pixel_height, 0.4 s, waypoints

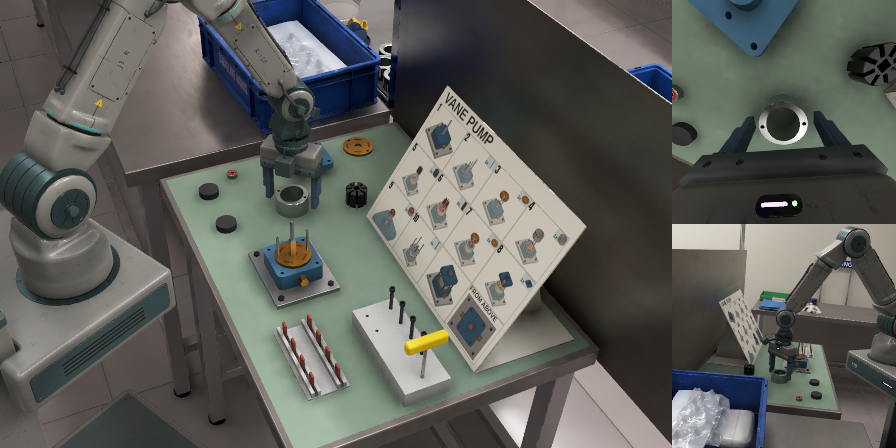R -72 1016 1272, -1 100 -1, 94 0 -34, 84. Base. Camera 1047, 1 65 76, 100 -1 0

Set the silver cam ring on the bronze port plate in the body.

R291195031500500500448 B500500500
